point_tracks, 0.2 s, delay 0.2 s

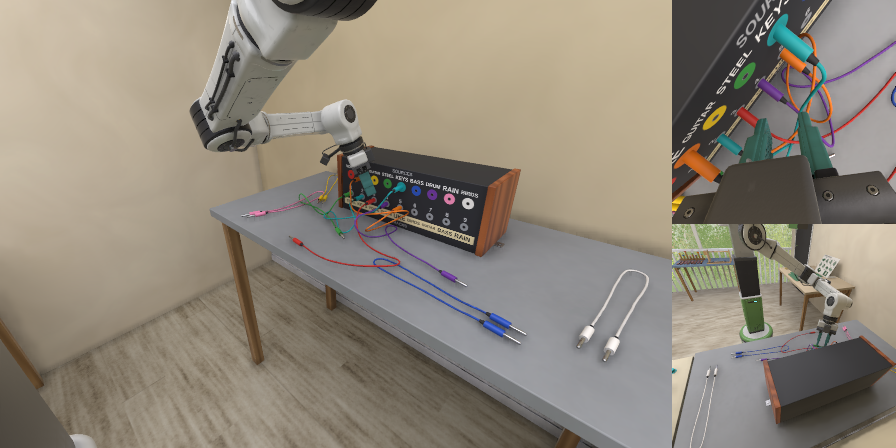R 100 -106 917, 40 81 43, 6 44 -89, 30. Base. Camera 1289, -3 -89 -45
0: (353.4, 151.0, 0.865)
1: (367.1, 184.8, 0.939)
2: (369.8, 190.5, 0.894)
base: (0.000, 0.000, 0.000)

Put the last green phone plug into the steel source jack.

0: (344.1, 143.5, 0.867)
1: (360.2, 181.2, 0.919)
2: (352.3, 186.3, 0.880)
